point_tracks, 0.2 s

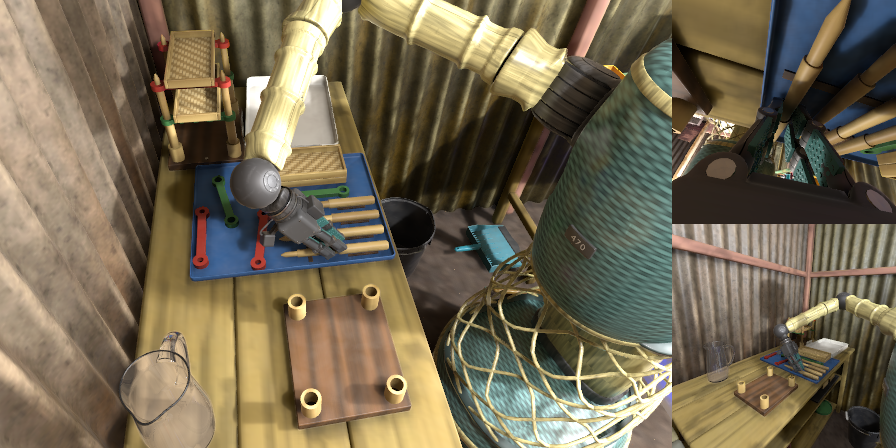R -9 41 952, 56 48 68, -17 -73 66, 14. Camera 766, 4 -67 -74
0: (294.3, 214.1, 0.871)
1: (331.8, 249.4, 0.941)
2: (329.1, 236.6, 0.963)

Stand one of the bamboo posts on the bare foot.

0: (293.6, 208.5, 0.857)
1: (331.0, 242.1, 0.932)
2: (329.4, 234.6, 0.945)
